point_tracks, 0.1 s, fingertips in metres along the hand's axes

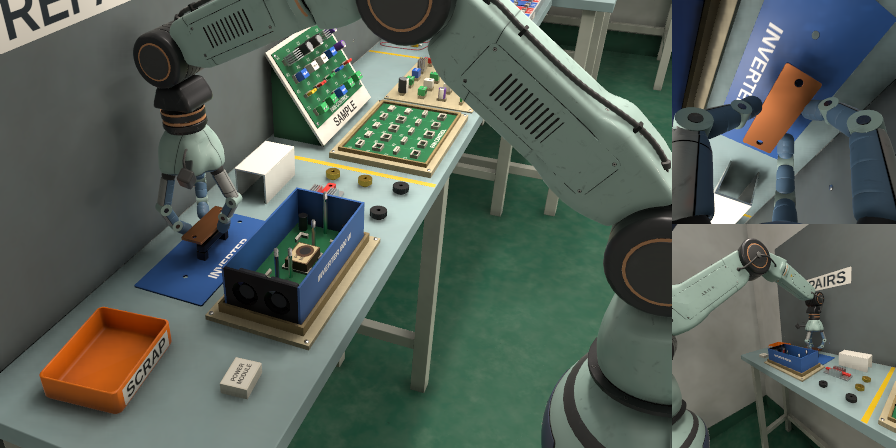R -195 -6 1041, 6 85 52, -92 -16 36, 40, tips 0 -31 146, 22 15 146, -22 15 146. Base. Camera 613, 0 -84 -54
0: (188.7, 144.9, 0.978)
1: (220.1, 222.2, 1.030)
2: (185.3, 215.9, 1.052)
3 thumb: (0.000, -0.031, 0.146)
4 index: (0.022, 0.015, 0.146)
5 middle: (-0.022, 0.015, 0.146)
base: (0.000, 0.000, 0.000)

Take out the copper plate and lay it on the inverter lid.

0: (189.8, 146.1, 0.980)
1: (216.7, 222.4, 1.034)
2: (190.5, 217.7, 1.050)
3 thumb: (0.000, -0.025, 0.145)
4 index: (0.019, 0.011, 0.144)
5 middle: (-0.019, 0.010, 0.145)
